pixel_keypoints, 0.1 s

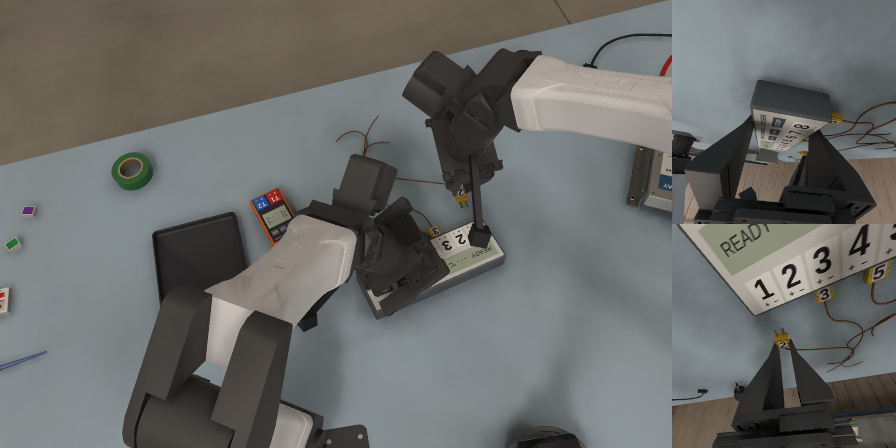R 181 -50 912, 1 18 98, -98 20 -2, 15. L 80 78 866, 57 20 80, -40 -78 48, 70. Camera 1670, -8 -49 -87

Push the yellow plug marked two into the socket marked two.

R640410494630441495614446495 L509564500544547498571621502
